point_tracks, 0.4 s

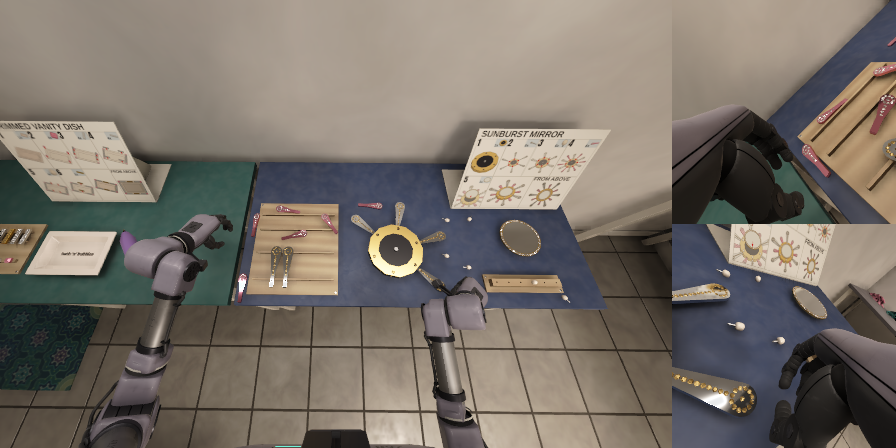R 379 219 721, 0 41 91, 84 -50 23, 4, tips 15 33 108, 22 60 110, 5 43 74, -11 40 66, -27 38 60. L -348 37 698, 4 28 96, -25 93 -26, 34, tips 15 -22 124, 23 -71 125, 5 -71 125, -11 -40 66, -27 -38 59. Base. Head 0 66. Camera 786, 0 -41 -91
0: (473.8, 285.2, 0.612)
1: (450.1, 293.2, 0.718)
2: (455.4, 289.0, 0.724)
3: (0.015, 0.033, 0.108)
4: (0.022, 0.060, 0.110)
5: (0.005, 0.043, 0.074)
6: (-0.011, 0.040, 0.066)
7: (-0.027, 0.038, 0.060)
10: (199.5, 224.1, 0.583)
11: (219.9, 243.1, 0.691)
12: (226.6, 226.6, 0.705)
13: (0.015, -0.022, 0.124)
14: (0.023, -0.071, 0.125)
15: (0.005, -0.071, 0.125)
16: (-0.011, -0.040, 0.066)
17: (-0.027, -0.038, 0.059)
base: (0.000, 0.000, 0.000)
head: (0.001, 1.150)

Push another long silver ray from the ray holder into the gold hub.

0: (472.6, 285.4, 0.615)
1: (449.2, 293.3, 0.722)
2: (454.4, 289.2, 0.727)
4: (0.022, 0.061, 0.110)
5: (0.005, 0.043, 0.075)
6: (-0.011, 0.040, 0.067)
7: (-0.027, 0.037, 0.059)
10: (199.0, 224.0, 0.582)
11: (219.4, 243.0, 0.690)
12: (226.2, 226.5, 0.704)
16: (-0.011, -0.040, 0.065)
17: (-0.028, -0.038, 0.059)
